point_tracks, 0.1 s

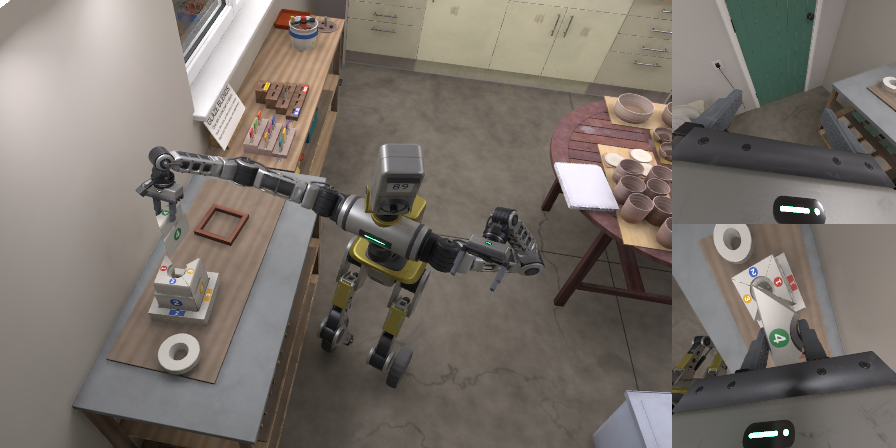R -554 -27 1629, -13 82 56, -95 -27 17, 40. L 388 154 1414, -51 82 -26, -77 -31 56, 110. Base. Camera 1613, 4 -65 -75
0: (162.3, 183.0, 1.562)
1: (172.9, 217.3, 1.624)
2: (156.4, 212.4, 1.634)
10: (490.8, 242.2, 1.445)
11: (451.7, 269.1, 1.450)
12: (494.2, 286.1, 1.378)
base: (0.000, 0.000, 0.000)

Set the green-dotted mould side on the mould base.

0: (162.6, 183.1, 1.577)
1: (173.7, 216.1, 1.642)
2: (159.0, 213.8, 1.646)
10: (490.8, 242.2, 1.445)
11: (451.8, 269.2, 1.450)
12: (494.3, 286.1, 1.378)
